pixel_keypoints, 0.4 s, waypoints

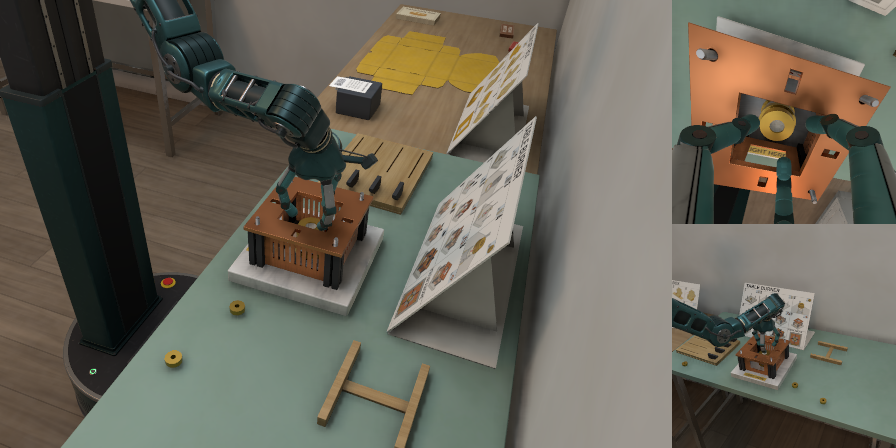R -41 -23 1055, -8 79 61, -56 47 -68, 60, tips 0 -40 152, 32 18 152, -33 19 153. Base. Camera 768, 5 -78 -62

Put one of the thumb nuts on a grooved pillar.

R481393495487464493465490499t500506500i493496500m507496500 B500500500
